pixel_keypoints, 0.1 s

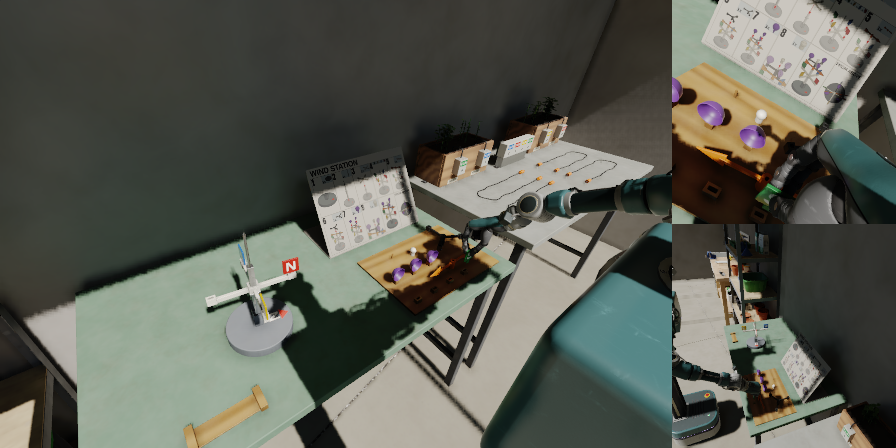R 405 82 949, -16 87 46, -57 -46 68, 0, tips 15 40 124, 23 55 125, 6 54 125, -10 42 57, -22 42 51. Base. Camera 683, 2 -83 -56

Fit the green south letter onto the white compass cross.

R644477488t501513494i499494497m499494497r500501499l501499501
